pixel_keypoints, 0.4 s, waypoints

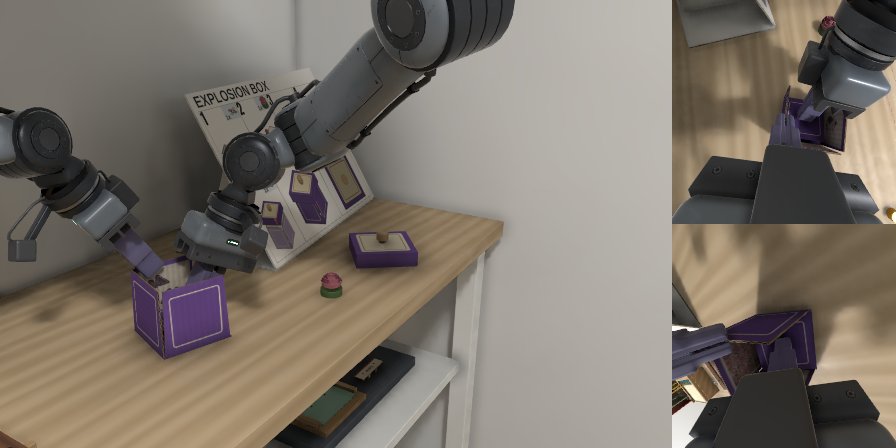R -186 111 826, -41 90 11, 70 24 67, 0. L -237 50 820, 44 65 62, 62 28 -73, 1. Base. Camera 410, 0 -94 -33

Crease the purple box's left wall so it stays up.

R391510502346634500362639504 L249462500315560502310554498 B500500500
